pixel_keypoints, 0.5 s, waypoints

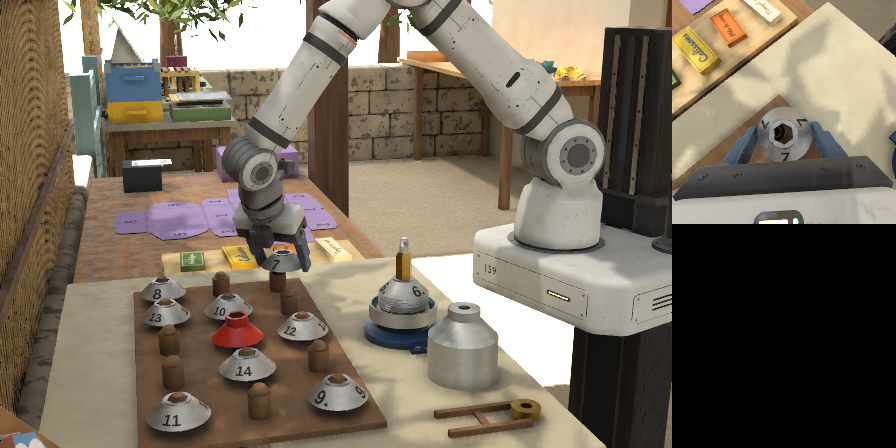R -92 64 1448, 19 71 67, 93 10 -36, 76. Camera 511, -1 -96 -27

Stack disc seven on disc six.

R508414400494496405545502409
